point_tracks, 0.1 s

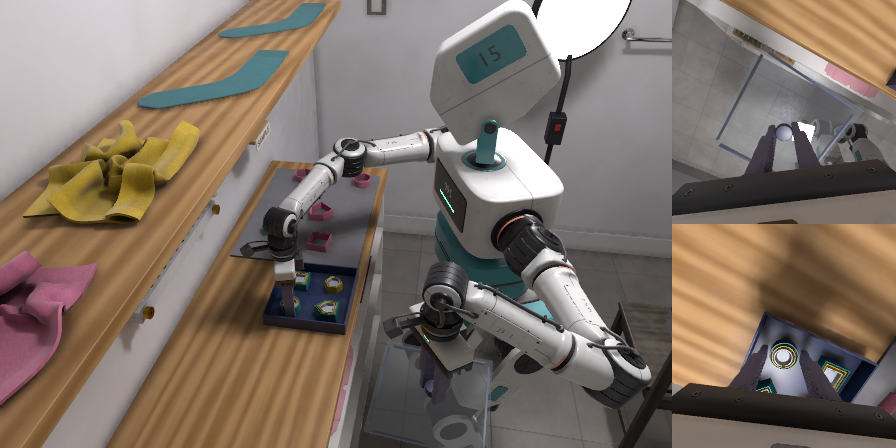R -118 203 1327, 4 80 60, -10 -60 80, 59. L 177 302 949, 4 80 60, -41 -54 74, 29. Base. Camera 985, -3 -80 -60
0: (284.5, 267.2, 1.255)
1: (289.3, 313.5, 1.296)
2: (288.6, 291.4, 1.359)
10: (436.8, 344.8, 0.876)
11: (424.5, 377.6, 0.967)
12: (438.9, 398.2, 0.931)
base: (0.000, 0.000, 0.000)

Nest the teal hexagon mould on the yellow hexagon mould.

0: (283.1, 252.6, 1.247)
1: (287.3, 299.7, 1.287)
2: (287.9, 278.0, 1.350)
10: (437.0, 344.5, 0.876)
11: (426.0, 379.3, 0.963)
12: (437.5, 395.7, 0.934)
